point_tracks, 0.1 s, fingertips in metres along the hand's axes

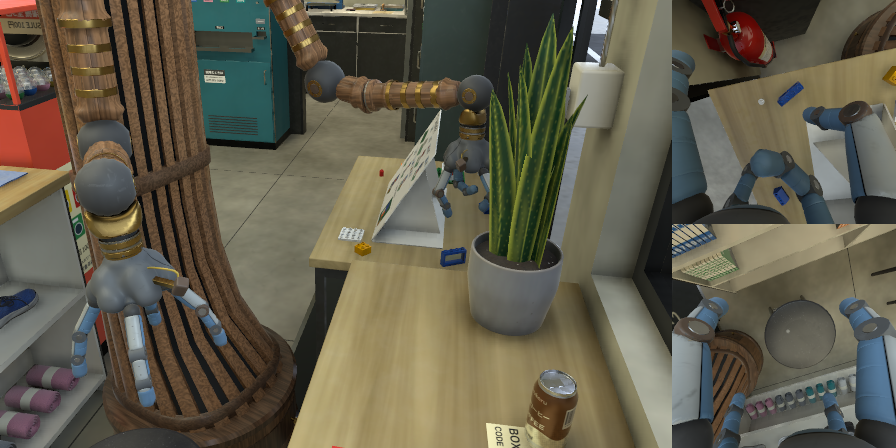R -298 206 900, 10 92 39, -97 18 -19, 195, tips 0 -110 179, 109 0 179, 0 109 179, -109 0 179. L 323 -41 1390, 2 91 40, -93 16 -33, 80, tips 0 50 179, 140 0 161, 0 -50 179, 26 0 113. Base. Camera 1487, 0 -89 -45
0: (132.3, 285.9, 0.853)
1: (217.1, 336.0, 0.920)
2: (79.8, 366.0, 0.879)
3 thumb: (0.000, -0.110, 0.179)
4 index: (0.109, 0.000, 0.179)
5 middle: (0.000, 0.109, 0.179)
6 ring: (-0.109, 0.000, 0.179)
10: (468.7, 160.5, 1.341)
11: (447.6, 209.8, 1.373)
12: (481.6, 203.7, 1.406)
13 thumb: (0.000, 0.050, 0.179)
14 index: (0.140, 0.000, 0.161)
15 middle: (0.000, -0.050, 0.179)
16 ring: (0.026, 0.000, 0.113)
base: (0.000, 0.000, 0.000)

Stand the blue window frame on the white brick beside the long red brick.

0: (132.2, 286.1, 0.852)
1: (217.1, 336.2, 0.920)
2: (79.8, 366.2, 0.879)
10: (462.0, 170.5, 1.326)
11: (440.2, 219.6, 1.360)
12: (475.8, 214.1, 1.388)
14 index: (0.141, 0.000, 0.161)
